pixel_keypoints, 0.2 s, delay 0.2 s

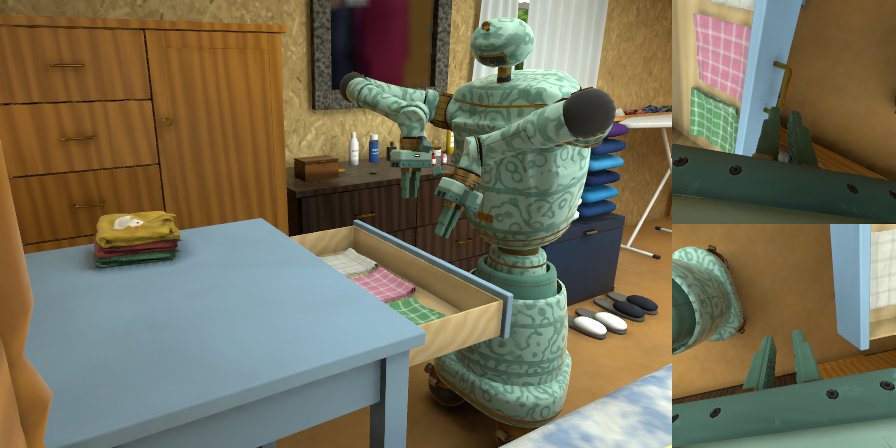R 207 -86 1403, -3 99 16, -86 6 -51, 20. L 260 18 1211, -39 92 8, 78 28 56, 10. Base. Camera 1204, -1 -95 -30

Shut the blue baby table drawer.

R574389500 L634481482612550469605542469 B500500500
